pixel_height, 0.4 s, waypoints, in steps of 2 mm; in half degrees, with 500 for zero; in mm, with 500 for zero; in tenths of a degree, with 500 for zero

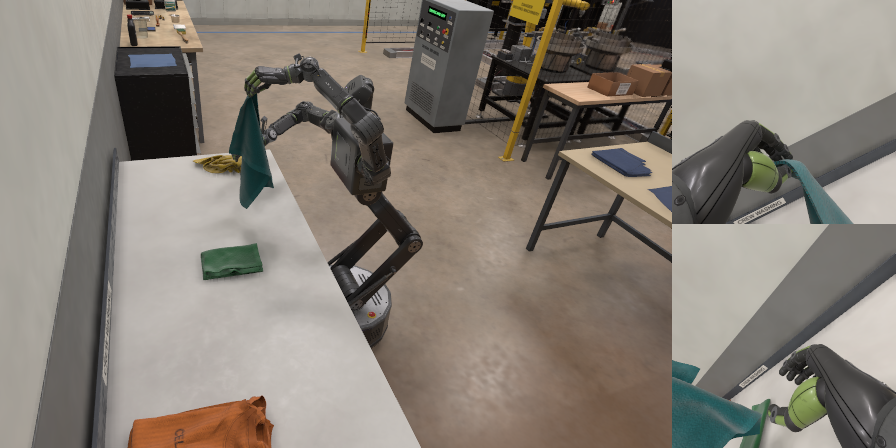R -338 951 1829, 8 9 -99, -100 0 -8, 45, tips 15 17 124, 21 77 126, 4 77 125, -12 77 122, -28 79 109. L -253 571 1579, -61 79 5, 77 58 27, 0, tips 15 -42 123, 21 -58 125, 4 -57 125, -12 -52 122, -27 -55 109. Base. Camera 2001, 5 58 81, 100 -8 0

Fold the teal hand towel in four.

R242153525500500500501t500500500i500499500r500500500l500500500 L251090715500500500499t502484492i499511496m501505498r500500500l500500500 B500500500
